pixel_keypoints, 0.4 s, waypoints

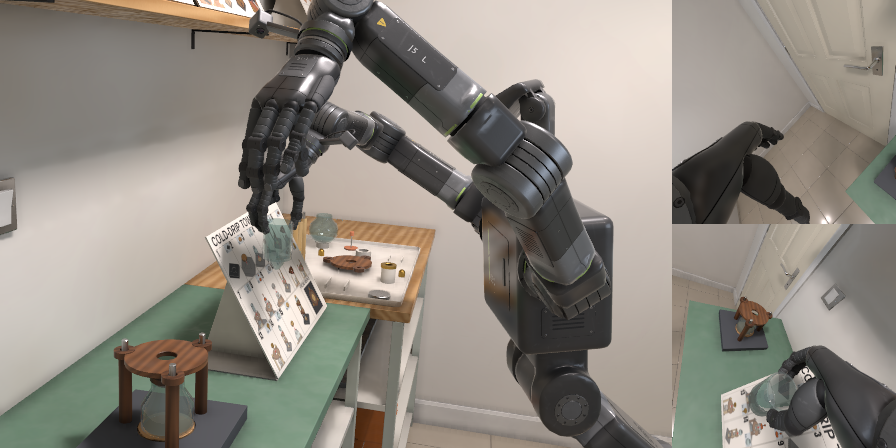R -109 1 1300, -8 97 22, -79 8 -60, 49, tips 15 13 124, 24 77 125, 6 77 125, -10 42 56, -22 41 51. L -67 -60 802, -6 97 23, 44 -18 88, 96, tips 15 12 123, 21 -106 124, 4 -106 125, -13 -107 122, -28 -104 102. Base. Camera 597, 6 -97 -23

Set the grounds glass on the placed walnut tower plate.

R445405501453497497428500504t501519497i499491499m500490497r500500500l500500500 L446264501 B541600500
